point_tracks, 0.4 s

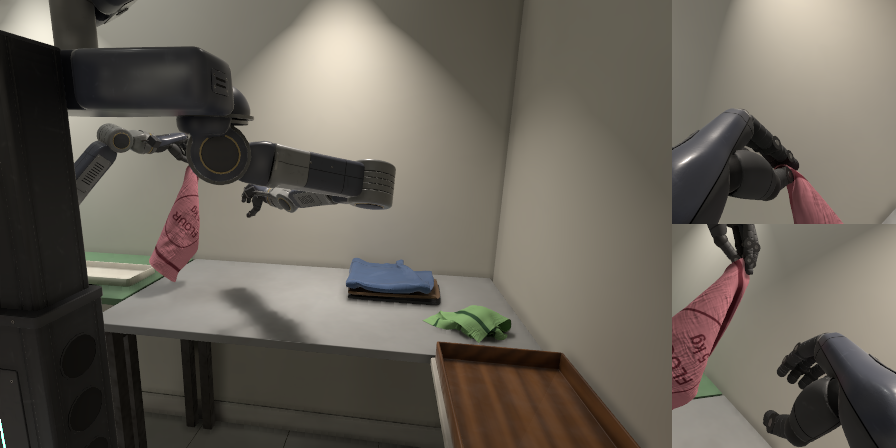R -275 -54 1166, -55 55 62, -30 -83 47, 41, tips 15 19 124, 21 75 125, 4 75 125, -13 75 121, -28 76 109. L -447 -197 1178, 38 58 73, -40 81 -43, 0, tips 14 -42 124, 22 -49 125, 6 -48 126, -13 -47 122, -28 -49 109. Base. Camera 1259, 2 -98 -21
0: (263.6, 181.7, 1.092)
1: (248.8, 213.7, 1.152)
2: (245.0, 197.9, 1.181)
3: (0.015, 0.019, 0.124)
4: (0.021, 0.075, 0.125)
5: (0.004, 0.075, 0.125)
6: (-0.013, 0.075, 0.121)
7: (-0.028, 0.076, 0.109)
10: (166.4, 131.6, 1.091)
11: (191.3, 162.6, 1.174)
12: (194.9, 157.9, 1.182)
13: (0.014, -0.042, 0.124)
14: (0.022, -0.049, 0.125)
15: (0.006, -0.048, 0.126)
16: (-0.013, -0.047, 0.122)
17: (-0.028, -0.049, 0.109)
base: (0.000, 0.000, 0.000)

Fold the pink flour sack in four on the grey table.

0: (263.6, 181.7, 1.092)
1: (248.8, 213.6, 1.152)
2: (245.0, 197.9, 1.181)
6: (-0.012, 0.075, 0.121)
7: (-0.028, 0.077, 0.109)
10: (166.4, 131.5, 1.091)
11: (191.3, 162.6, 1.173)
12: (195.0, 157.9, 1.182)
13: (0.020, -0.078, 0.103)
14: (0.018, -0.027, 0.114)
15: (0.005, -0.037, 0.119)
